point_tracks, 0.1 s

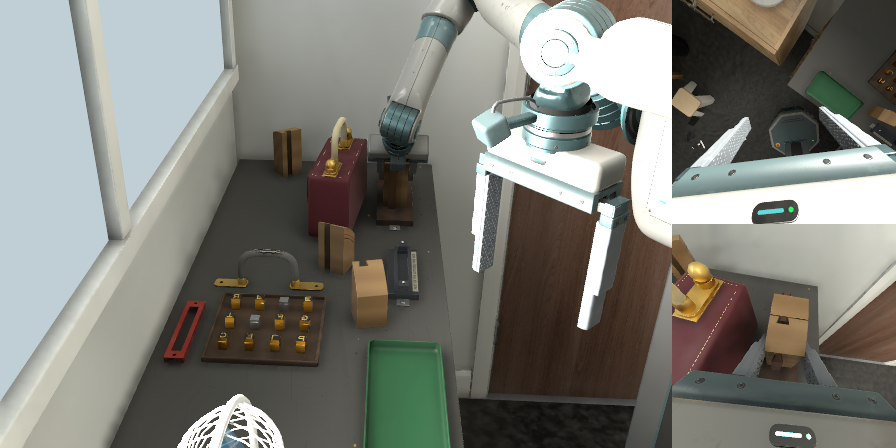R 139 -116 1731, 4 33 94, 100 3 -6, 56. L 210 65 792, 0 88 48, -63 -37 68, 128. Base. Camera 812, 0 -88 -48
0: (396.8, 151.3, 1.617)
1: (378.7, 172.4, 1.733)
2: (411.4, 173.3, 1.728)
10: (548.0, 181.7, 0.735)
11: (479.8, 256.2, 0.843)
12: (593.1, 315.8, 0.742)
base: (0.000, 0.000, 0.000)

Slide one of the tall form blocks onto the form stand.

0: (396.7, 151.3, 1.616)
1: (373.5, 172.3, 1.733)
2: (416.6, 173.4, 1.727)
10: (547.9, 181.8, 0.735)
11: (479.6, 256.3, 0.843)
12: (593.0, 315.8, 0.742)
